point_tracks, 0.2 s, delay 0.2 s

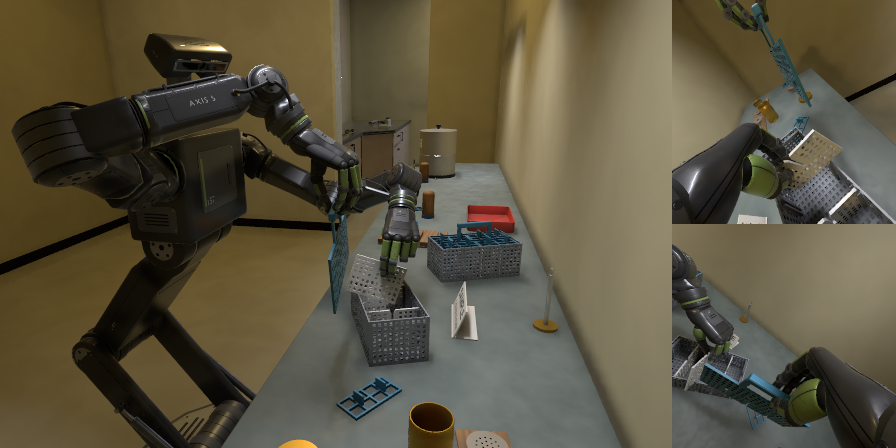R 4 -32 767, 7 94 33, 99 -1 -16, 7, tips 17 31 125, 25 52 126, 5 54 125, -12 54 121, -27 51 109. L 112 101 965, -11 98 14, 11 -13 99, 0, tips 14 -38 124, 24 -53 125, 6 -51 125, -10 -43 56, -22 -42 51. Base. Camera 530, -3 -96 -29
0: (332.3, 134.2, 0.728)
1: (329.4, 204.7, 0.769)
2: (344.7, 204.4, 0.765)
3: (0.017, 0.031, 0.125)
4: (0.025, 0.052, 0.126)
5: (0.005, 0.054, 0.125)
6: (-0.012, 0.054, 0.121)
7: (-0.027, 0.051, 0.109)
10: (393.9, 214.8, 0.948)
11: (386.8, 268.5, 0.975)
12: (386.9, 270.6, 0.955)
13: (0.014, -0.038, 0.124)
14: (0.024, -0.053, 0.125)
15: (0.006, -0.051, 0.125)
16: (-0.010, -0.043, 0.056)
17: (-0.022, -0.042, 0.051)
base: (0.000, 0.000, 0.000)

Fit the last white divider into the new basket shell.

0: (332.3, 134.2, 0.727)
1: (331.3, 204.6, 0.768)
2: (342.8, 204.4, 0.765)
3: (0.019, 0.056, 0.116)
4: (0.019, 0.036, 0.118)
5: (0.005, 0.050, 0.124)
6: (-0.012, 0.051, 0.119)
10: (393.6, 213.3, 0.947)
11: (386.6, 267.0, 0.975)
12: (386.7, 269.2, 0.955)
13: (0.015, -0.053, 0.118)
14: (0.023, -0.048, 0.123)
15: (0.005, -0.041, 0.119)
